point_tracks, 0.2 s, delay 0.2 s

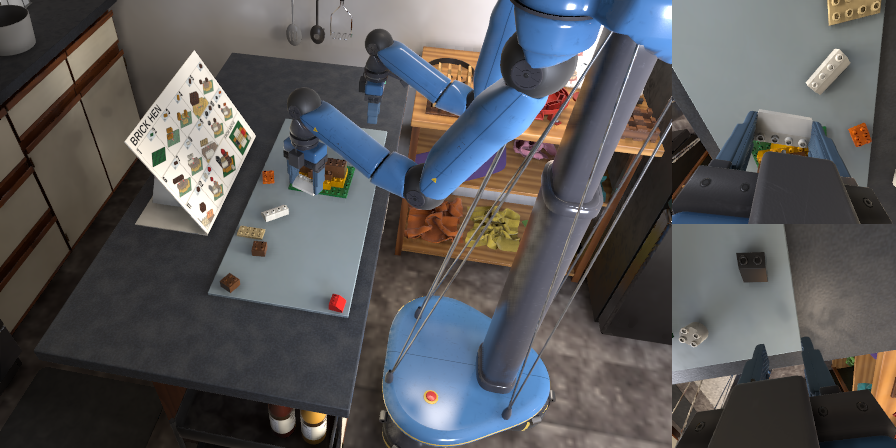R 110 -322 1632, -2 70 71, 19 -69 69, 41. L -74 -103 1372, -2 71 71, -83 -40 38, 62. Base. Camera 1910, 2 -71 -71
0: (375.3, 77.2, 1.547)
1: (371.0, 119.5, 1.611)
2: (373.9, 107.8, 1.653)
10: (304.1, 142.1, 1.287)
11: (291.8, 175.3, 1.388)
12: (318.7, 187.8, 1.356)
base: (0.000, 0.000, 0.000)

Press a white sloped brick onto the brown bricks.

0: (375.3, 77.2, 1.547)
1: (371.0, 119.5, 1.611)
2: (374.0, 107.8, 1.653)
10: (315.0, 123.9, 1.332)
11: (302.0, 160.2, 1.424)
12: (329.1, 165.9, 1.410)
